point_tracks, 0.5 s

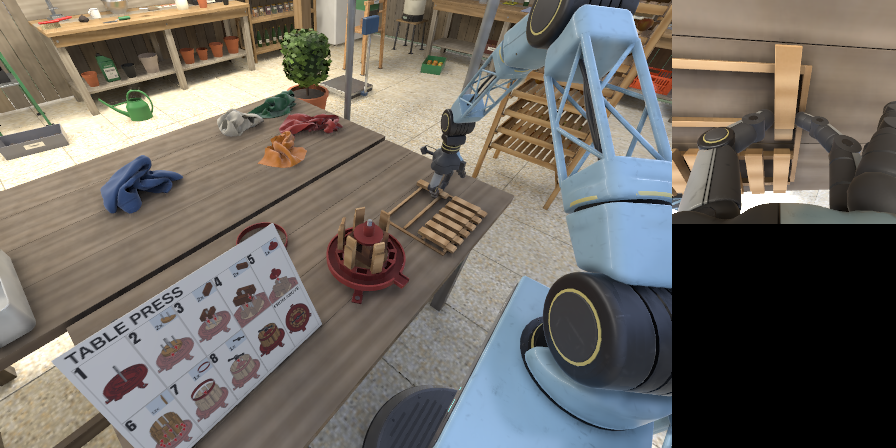R 389 -130 1171, 2 69 72, 68 -54 49, 26, tips 0 -25 176, 30 125 157, 0 24 178, -30 125 157. Camera 744, 2 -72 -70
0: (445.2, 162.3, 1.085)
1: (434.5, 191.7, 1.160)
2: (440.9, 185.8, 1.183)
3: (0.000, -0.025, 0.176)
4: (0.030, 0.125, 0.157)
5: (0.000, 0.024, 0.178)
6: (-0.030, 0.125, 0.157)

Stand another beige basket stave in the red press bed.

0: (447.9, 159.0, 1.073)
1: (435.2, 187.8, 1.152)
2: (441.2, 182.5, 1.173)
3: (0.000, -0.023, 0.176)
4: (0.030, 0.121, 0.160)
5: (0.000, 0.023, 0.178)
6: (-0.030, 0.121, 0.160)
